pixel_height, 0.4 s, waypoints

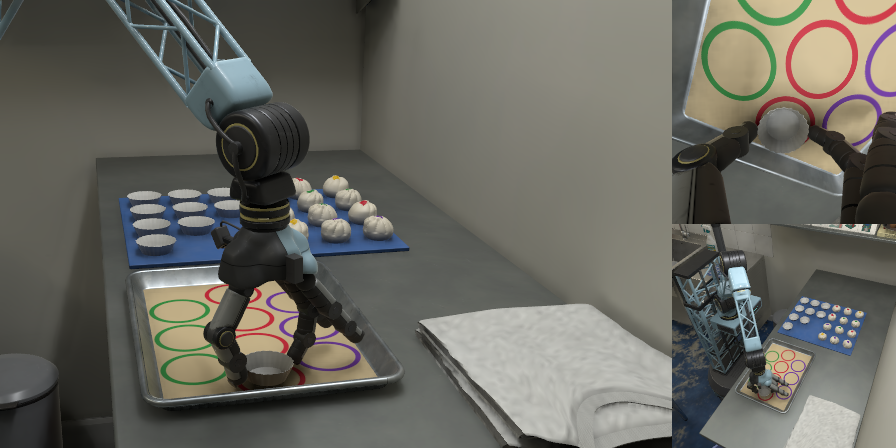R -70 491 995, 3 100 1, 76 -3 65, 65, tips 0 -46 176, 30 119 162, 0 42 178, -30 119 162. Base. Camera 523, 1 30 95, 100 -3 0

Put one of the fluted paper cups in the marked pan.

R267357031501499500499t500500500i500501499m500500500r500501499 B500500500
